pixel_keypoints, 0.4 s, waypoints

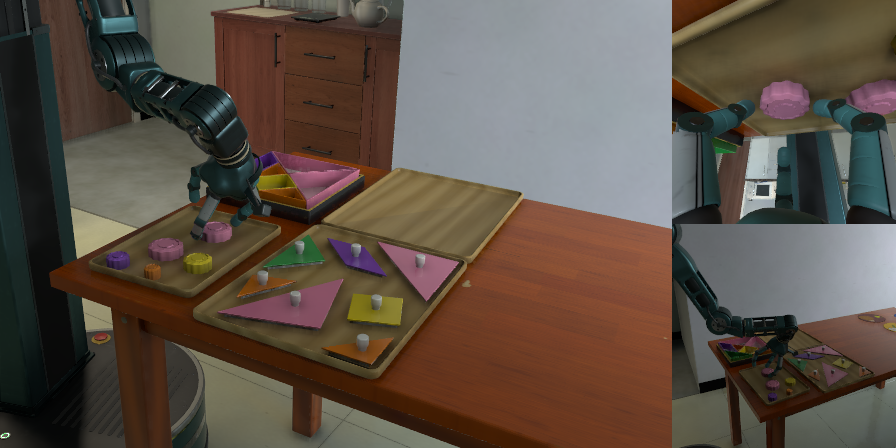R -221 -14 1234, -41 62 67, -89 -14 -42, 78, tips 0 -47 152, 41 24 153, -41 24 153. Base. Camera 530, 4 -91 -40

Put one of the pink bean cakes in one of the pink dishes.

R395421501399495500349484502t500503500i498499500m503498500 B500500500
